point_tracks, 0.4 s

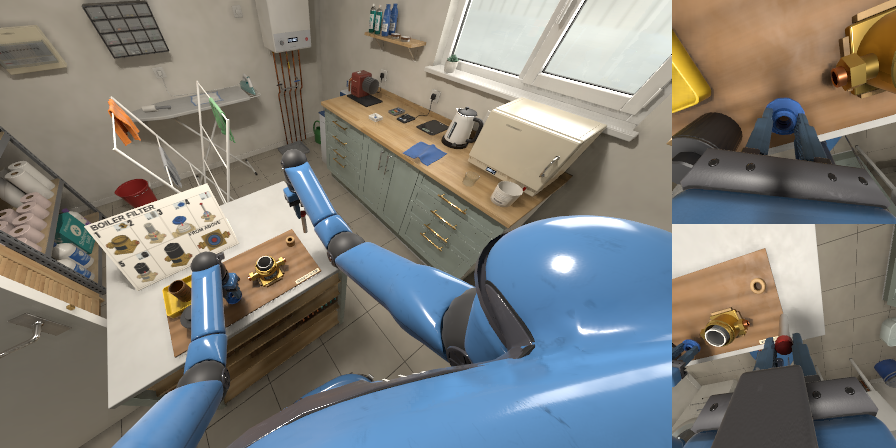R -127 -43 848, 0 65 76, 87 -38 32, 25. L -388 264 839, 0 65 76, 100 -5 5, 32. Base. Camera 874, 0 -65 -76
0: (297.5, 187.3, 0.756)
1: (296.1, 213.8, 0.840)
2: (307.0, 209.5, 0.855)
10: (218.9, 278.8, 0.748)
11: (238.6, 292.9, 0.840)
12: (224.4, 293.9, 0.838)
base: (0.000, 0.000, 0.000)

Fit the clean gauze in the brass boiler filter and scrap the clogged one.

0: (297.5, 187.1, 0.755)
1: (299.1, 212.5, 0.843)
2: (304.0, 210.6, 0.850)
10: (227.7, 256.5, 0.723)
11: (245.6, 274.4, 0.814)
12: (233.5, 274.0, 0.815)
